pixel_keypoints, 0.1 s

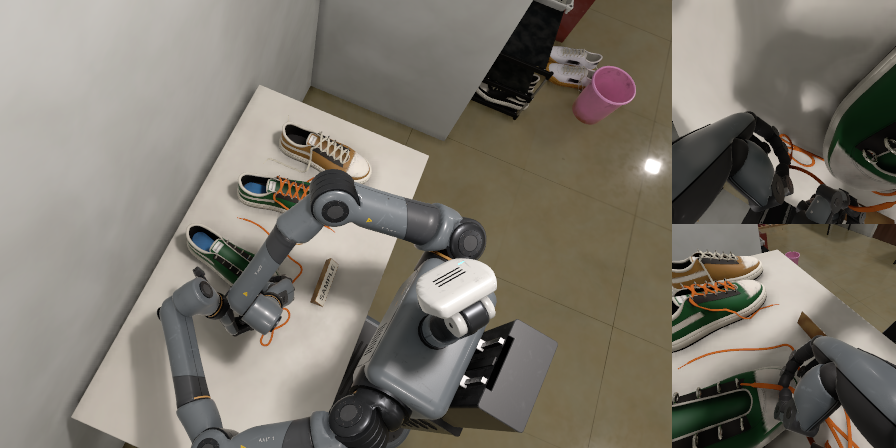R -186 159 1394, -55 -8 83, 83 -17 53, 0, tips 18 39 108, 24 50 109, 6 45 63, -14 43 56. L -203 228 1365, 81 -8 58, 26 -83 -49, 0, tips 18 -40 108, 24 -51 110, 6 -45 64, -14 -43 56. Base. Camera 1452, 11 -34 -93

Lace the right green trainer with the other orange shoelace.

R451599502t501505498i500495498m500500500r500499500 L380640500t501494497i500506496m500500500r500501500 B500500500
